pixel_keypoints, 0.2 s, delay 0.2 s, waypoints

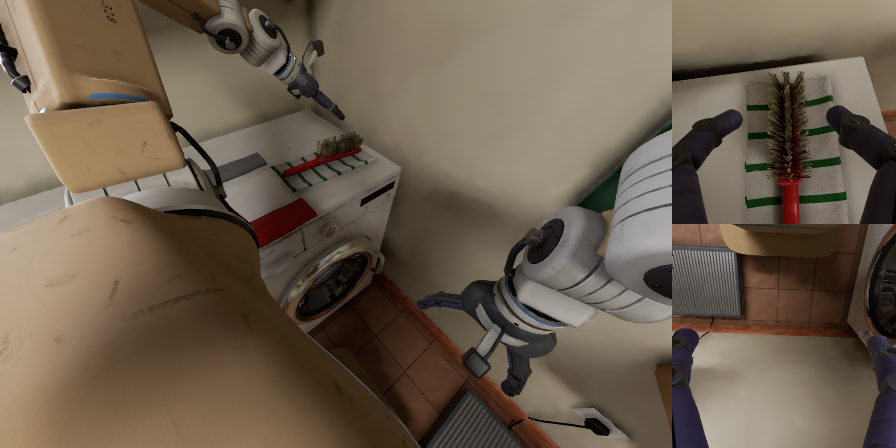R 195 180 346, 0 65 76, -61 -60 51, 126, tips 0 -74 146, 0 74 147. L -11 -314 614, 60 17 79, 53 65 -54, 64, tips 0 41 146, 0 -40 147. Camera 427, 0 -65 -76

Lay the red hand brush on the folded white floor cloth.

done
